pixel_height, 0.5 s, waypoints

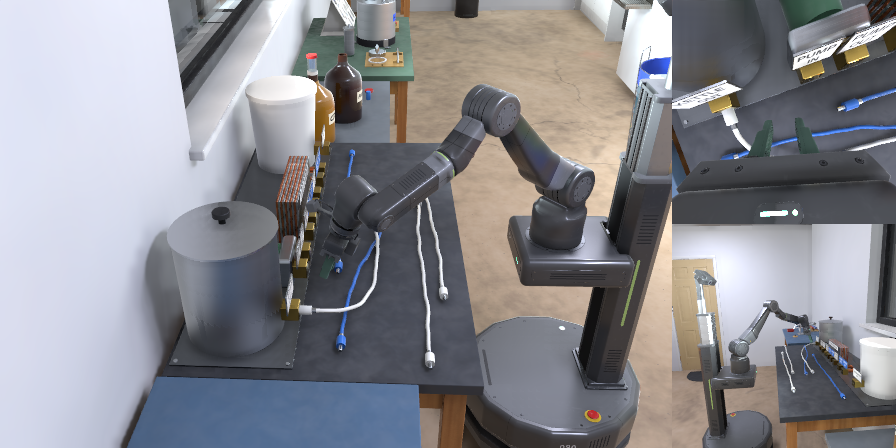R -47 911 1269, -32 94 11, 33 0 95, 31. Base. Camera 1020, -2 53 85, 100 3 0

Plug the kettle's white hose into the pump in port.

R349226104500554500500 B500500500
